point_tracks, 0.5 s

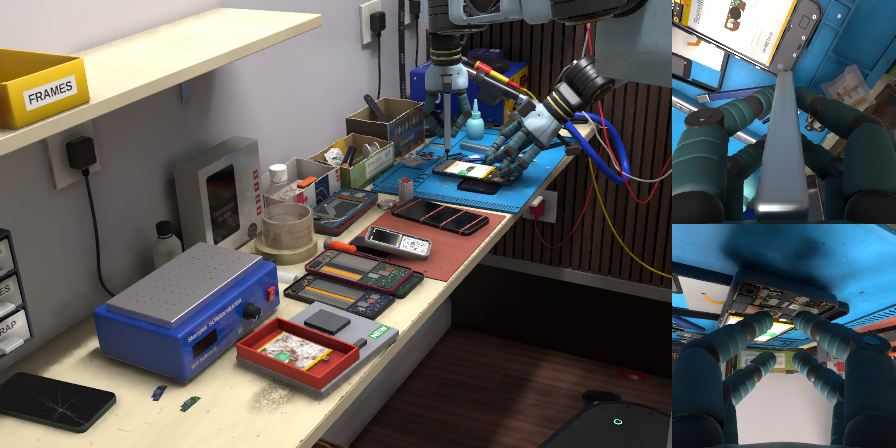R 308 -116 1647, -67 65 36, -8 42 -90, 14, tips 19 -15 131, 19 15 131, -19 15 131, -19 -14 131. L 223 -191 1743, 7 91 40, -99 2 13, 7, tips 19 13 130, 19 -10 131, -19 -5 130, -19 6 130. Base. Camera 645, -5 -91 -42
0: (546.3, 117.8, 1.604)
1: (497.3, 158.5, 1.662)
2: (499.0, 164.9, 1.632)
3: (0.019, -0.015, 0.131)
4: (0.019, 0.015, 0.131)
5: (-0.019, 0.015, 0.131)
6: (-0.019, -0.014, 0.131)
10: (445.3, 68.5, 1.695)
11: (440.0, 127.9, 1.744)
12: (453.4, 127.4, 1.741)
13: (0.019, 0.013, 0.130)
14: (0.019, -0.010, 0.131)
15: (-0.019, -0.005, 0.130)
16: (-0.019, 0.006, 0.130)
base: (0.000, 0.000, 0.000)

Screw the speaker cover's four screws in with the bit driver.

0: (545.9, 120.8, 1.607)
1: (497.2, 161.0, 1.669)
2: (499.1, 168.7, 1.633)
3: (0.020, -0.017, 0.131)
4: (0.019, 0.019, 0.132)
6: (-0.019, -0.015, 0.131)
10: (457.6, 73.3, 1.680)
11: (455.3, 131.5, 1.736)
12: (458.3, 134.5, 1.718)
13: (0.019, -0.003, 0.123)
14: (0.018, 0.014, 0.117)
15: (-0.019, 0.015, 0.118)
16: (-0.019, -0.016, 0.118)
